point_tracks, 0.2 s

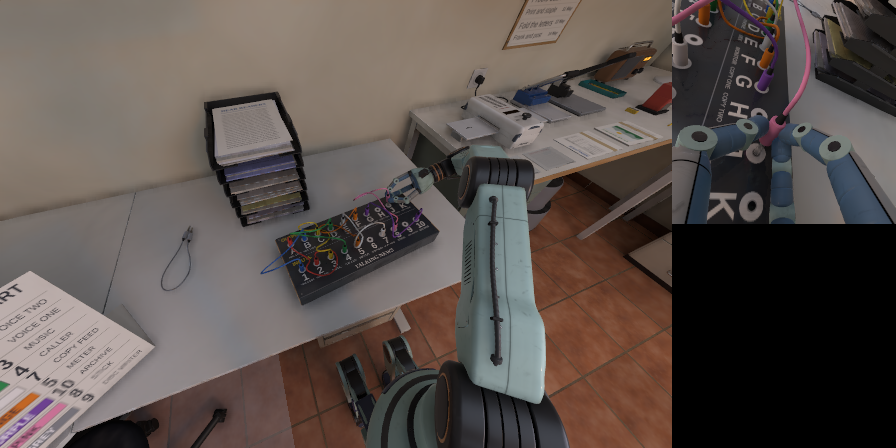R 189 -103 791, -88 41 23, -20 -77 61, 6, tips 0 -23 146, 4 1 146, -7 1 148. Base. Camera 1393, 0 -62 -79
0: (421.3, 178.2, 0.764)
1: (389.7, 196.4, 0.783)
2: (387.1, 191.2, 0.800)
3: (0.000, -0.023, 0.146)
4: (0.004, 0.001, 0.146)
5: (-0.007, 0.001, 0.148)
base: (0.000, 0.000, 0.000)

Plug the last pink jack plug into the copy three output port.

0: (422.9, 178.3, 0.765)
1: (391.6, 196.9, 0.783)
2: (388.4, 190.7, 0.803)
3: (0.000, -0.012, 0.142)
4: (-0.013, -0.008, 0.134)
5: (0.014, -0.009, 0.134)
